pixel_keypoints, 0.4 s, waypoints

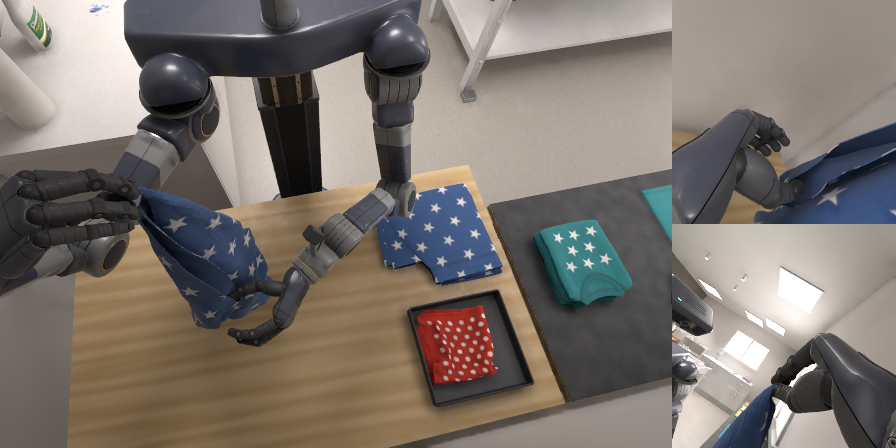R -227 -32 418, 75 -22 62, 42 -57 -71, 0, tips 15 41 125, 22 52 126, 9 53 127, -13 47 122, -28 49 109. L -178 160 700, -98 20 5, -16 -91 39, 47, tips 15 -16 124, 21 -77 126, 4 -78 126, -13 -78 122, -27 -80 109. Base. Camera 1852, 1 -40 -92

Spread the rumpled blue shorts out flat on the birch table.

R142488499t505541475i496475487m496486492r500501500l500500500 L463611505397608501399652508t500494500i500509500m500509500r500508500l500506500 B500500500
